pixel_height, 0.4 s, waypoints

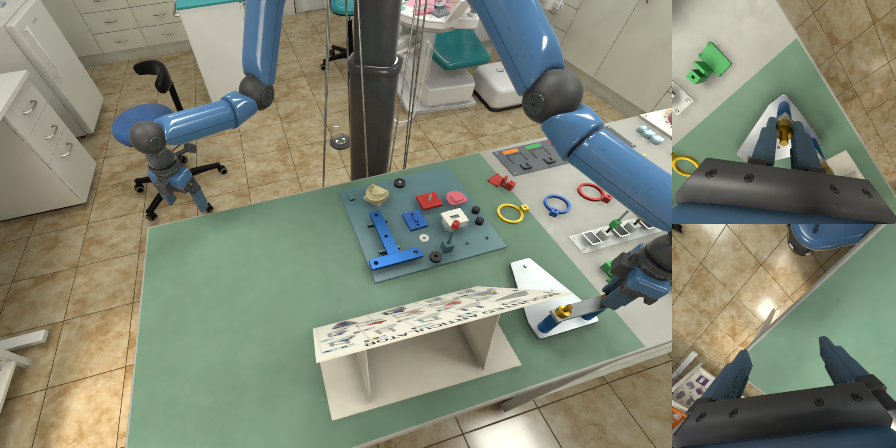R -449 675 621, 0 100 0, 96 0 -29, 94. L 543 648 302, 0 100 0, -54 0 -84, 23. Base. Camera 761, -3 79 62, 100 4 0

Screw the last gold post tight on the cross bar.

R186202087 L611296113500499500511 B501500500
